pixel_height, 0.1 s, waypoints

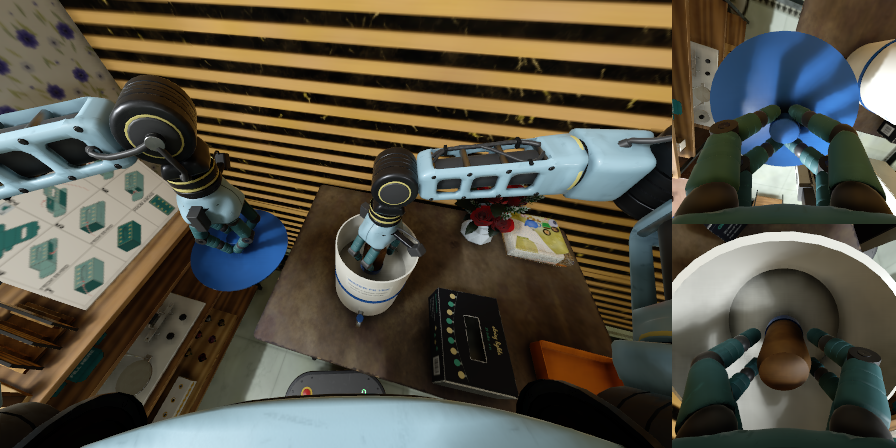R 88 444 257, 0 100 0, -76 0 -65, 47, tips 19 -31 131, 19 32 131, -19 32 131, -19 -32 131. L -182 340 226, 0 100 0, 100 0 3, 7, tips 19 12 130, 19 -11 130, -19 -7 130, -19 7 130. Base. Camera 641, 0 79 61, 100 0 0

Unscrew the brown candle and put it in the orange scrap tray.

R373252197500553500501t500500499i500501500m500501500r500500499 L235238301500500500493t498488495i502522487m503511495r503488494 B500500500
